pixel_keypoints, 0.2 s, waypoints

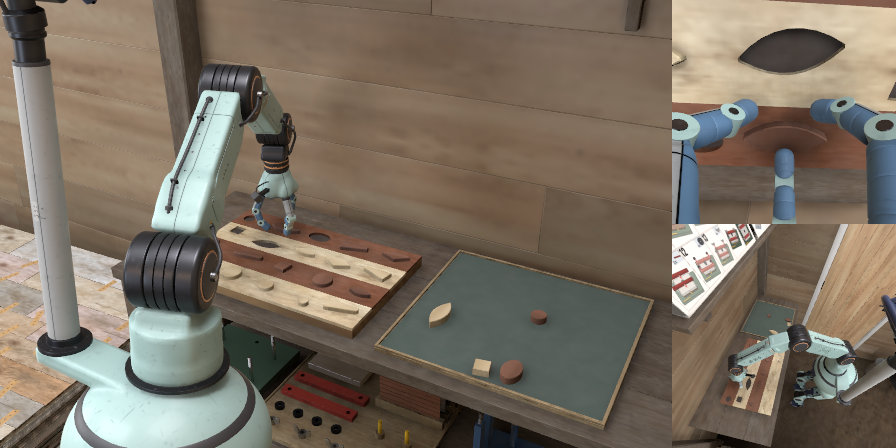R -135 2 1791, 3 88 48, -52 -40 75, 49, tips 0 -32 146, 28 16 146, -28 17 146. Base. Camera 904, -3 -88 -48

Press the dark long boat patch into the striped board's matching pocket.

R439437498450513496435494499t500500500i500500500m500500500
